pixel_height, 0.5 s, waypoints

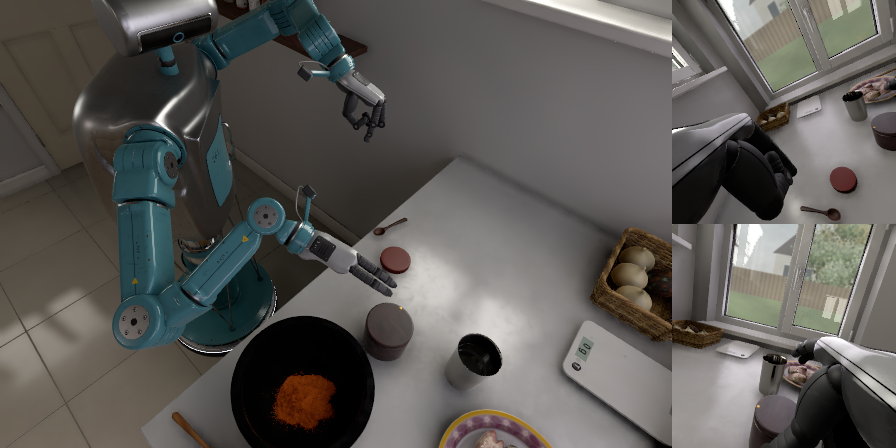R 88 591 396, 61 78 13, 59 -35 -73, 96, tips 15 -31 112, 21 123 113, 4 125 114. L 93 465 669, 10 96 -27, -93 18 31, 0, tips 21 -45 81, 17 -48 124, 6 -44 74. Camera 773, 4 75 66, 100 -5 0

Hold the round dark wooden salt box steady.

R365275129513553461500t500500500i500500500m500500500 L374177229487516493500t500499500i500500500m500500500
